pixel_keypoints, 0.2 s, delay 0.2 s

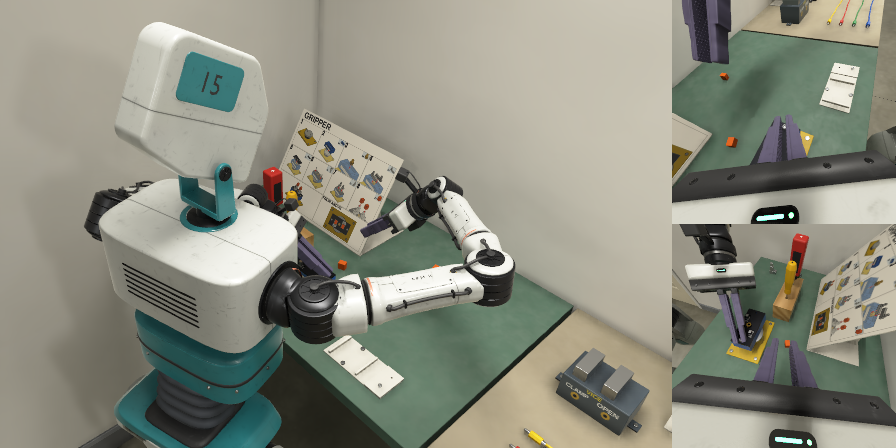R 85 13 1488, -60 31 74, 59 -45 67, 21. L -26 120 1488, 68 69 25, -28 55 -78, 8. Base. Camera 1068, 4 -81 -59

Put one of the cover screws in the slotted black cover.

R565483500 L456521500486577496491561504 B500500500
